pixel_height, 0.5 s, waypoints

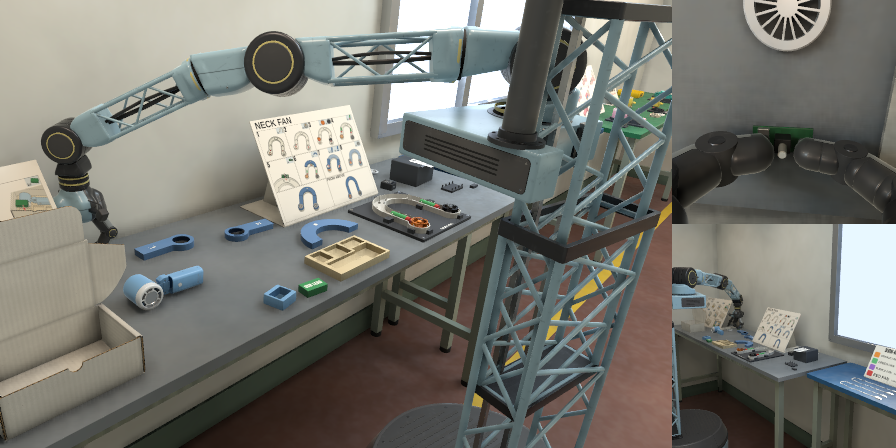R -529 613 1114, 0 100 0, -61 0 -79, 13, tips 0 -19 158, 30 124 157, 0 17 160, -30 122 159. Base. Camera 626, 3 40 92, 100 -7 0

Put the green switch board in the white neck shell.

R084259012500500500490t500505500i500501500m500495500r500502498 B500500500
